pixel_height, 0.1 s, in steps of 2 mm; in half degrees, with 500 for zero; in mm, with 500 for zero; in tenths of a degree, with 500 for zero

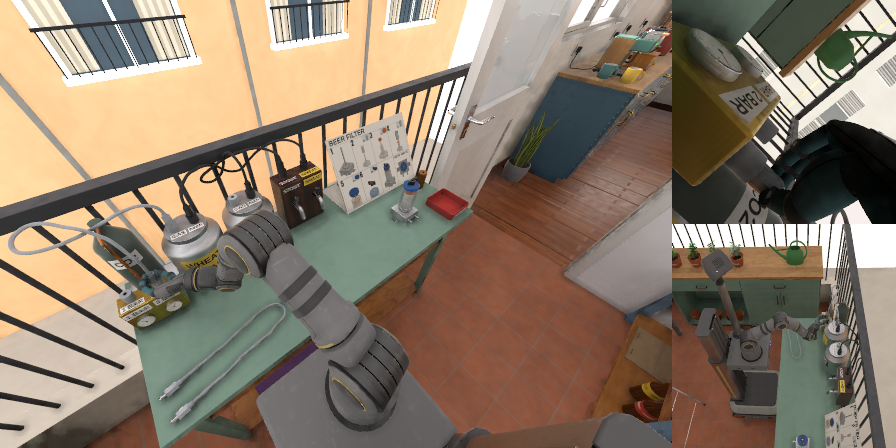R -492 582 355, -84 0 54, -54 0 -84, 10, tips 14 27 104, 18 50 105, 6 48 105. Base. Camera 1489, 0 73 68, 100 0 0

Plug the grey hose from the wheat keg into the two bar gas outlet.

R152276451500500500490t503539477i498473485m499486492 B500500500
